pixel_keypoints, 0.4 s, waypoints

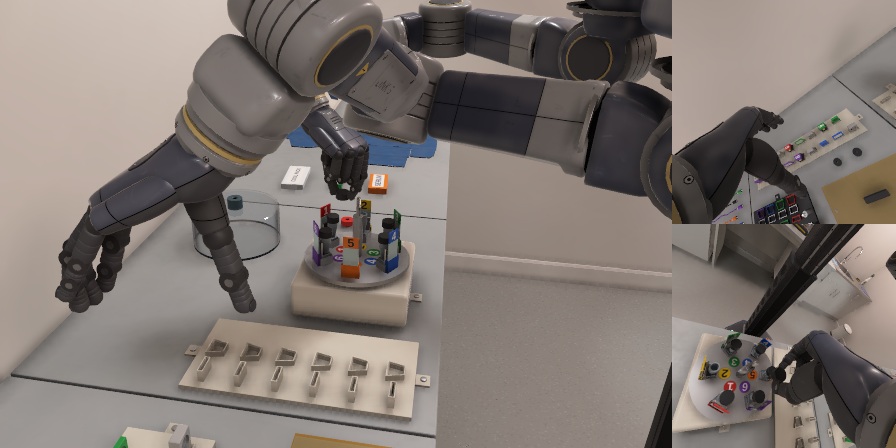R 14 -56 1001, -2 90 44, 82 27 -51, 10, tips 15 28 124, 16 61 126, 7 45 63, -10 42 56, -22 41 51. L -128 51 467, -1 90 44, 98 9 -16, 96, tips 15 12 123, 21 -106 124, 4 -106 125, -13 -107 122, -28 -104 102. Base. Camera 612, 1 -90 -44

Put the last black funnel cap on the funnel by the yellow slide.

R528333576520431567530432578t501513497i502488496m500500500r499501499l500501499 L315372499406606499266582499 B500500500
